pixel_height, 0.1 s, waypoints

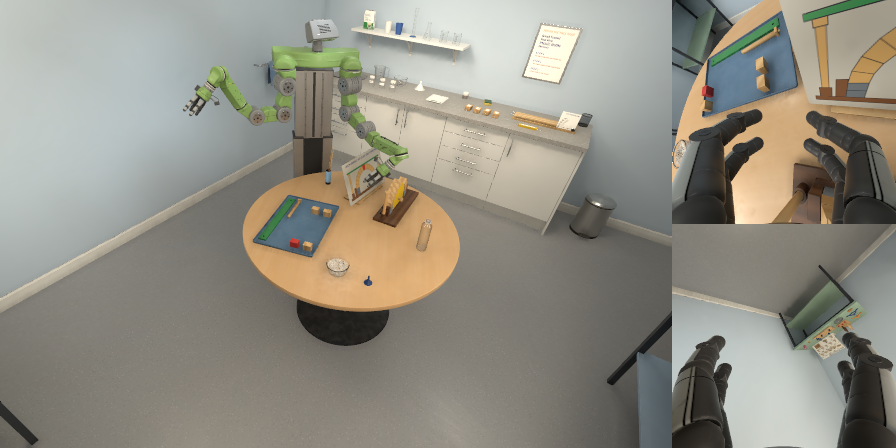R -741 767 1940, -61 71 -35, 13 -34 -93, 126, tips 18 -74 147, 18 74 147, -18 74 147, -18 -74 147. L 260 1124 1880, -66 74 -9, 39 45 80, 48, tips 18 32 146, 18 -32 147, -18 -32 147, -18 32 147. Base. Camera 1332, 3 61 79, 100 -6 0

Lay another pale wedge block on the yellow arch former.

R190110565500499501500t500500500i500500500m500500500r500500500 L358188182491531484501i500499500m500500500r500500500 B500500500
